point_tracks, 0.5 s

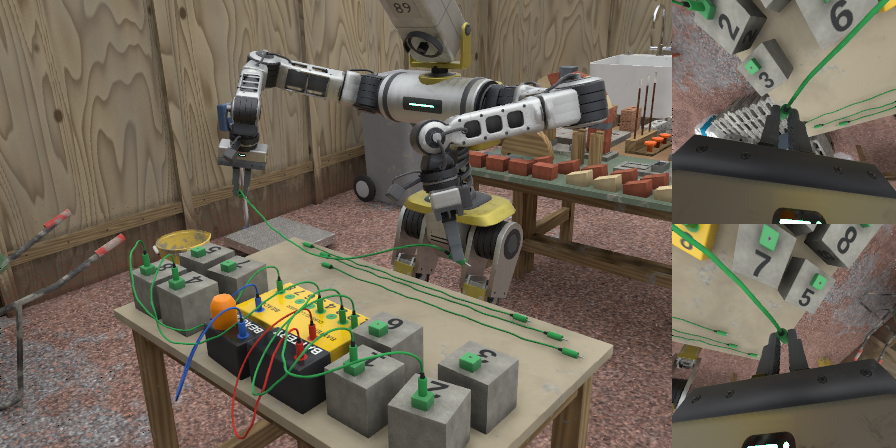R -231 -82 1565, -13 84 53, -99 -12 -6, 12. L 214 51 1144, 25 96 15, 8 -18 98, 12. Base. Camera 724, -5 -93 -35
0: (242.7, 144.5, 1.501)
1: (246.5, 189.9, 1.566)
2: (233.2, 188.3, 1.564)
10: (440.7, 186.2, 1.126)
11: (454.7, 249.6, 1.160)
12: (456.6, 253.6, 1.128)
base: (0.000, 0.000, 0.000)

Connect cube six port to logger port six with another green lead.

0: (211.1, 146.0, 1.446)
1: (213.9, 197.4, 1.486)
2: (206.1, 195.9, 1.491)
10: (416.1, 191.7, 1.056)
11: (415.6, 260.5, 1.092)
12: (419.7, 263.7, 1.073)
